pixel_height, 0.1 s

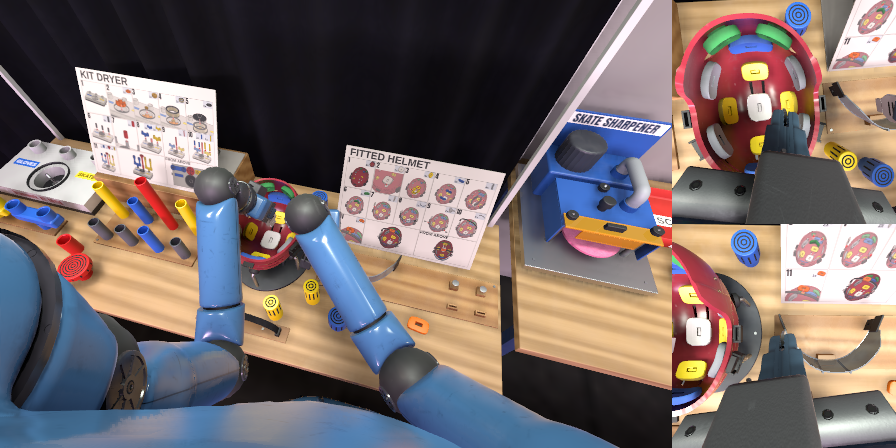R -26 675 450, 12 87 47, 99 -9 -8, 3. L -168 665 486, 24 89 40, 86 0 -50, 3. Base. Head 14 56. Camera 895, 0 83 56, 100 0 0

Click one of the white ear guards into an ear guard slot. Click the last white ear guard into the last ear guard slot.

R308220221510512508497 L246204232507486501497 B500500500 E500500
